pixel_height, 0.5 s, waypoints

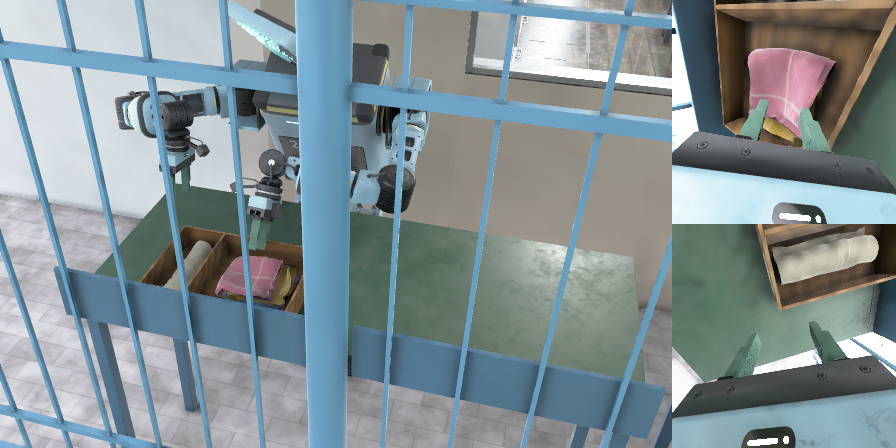R -410 1002 1569, -5 98 -17, -27 -18 -95, 69. L -196 1070 1428, -20 82 -54, 27 58 77, 44. Base. Camera 1170, 0 58 82, 100 0 0

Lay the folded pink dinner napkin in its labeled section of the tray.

R178191168 L256248105528498492537 B500500500
